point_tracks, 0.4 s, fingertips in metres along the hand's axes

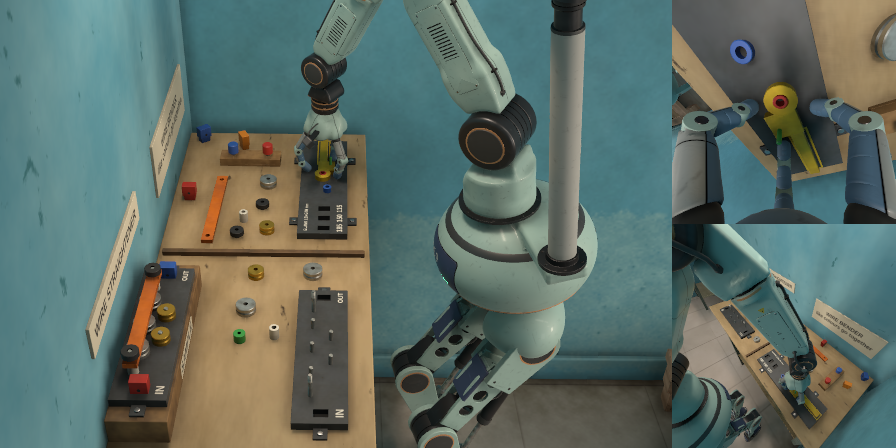R -22 -135 2037, 1 78 63, -60 -50 63, 65, tips 0 -41 146, 36 21 146, -33 19 146. Base. Camera 1132, 1 -81 -59
0: (324.2, 118.7, 1.961)
1: (336.4, 172.3, 2.011)
2: (314.4, 155.1, 2.064)
3 thumb: (0.000, -0.041, 0.146)
4 index: (0.036, 0.021, 0.146)
5 middle: (-0.033, 0.019, 0.146)
base: (0.000, 0.000, 0.000)

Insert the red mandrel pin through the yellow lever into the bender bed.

0: (305.9, 94.0, 1.949)
1: (312.8, 146.6, 2.004)
2: (301.3, 134.8, 2.042)
3 thumb: (0.000, -0.034, 0.147)
4 index: (0.030, 0.018, 0.147)
5 middle: (-0.028, 0.016, 0.147)
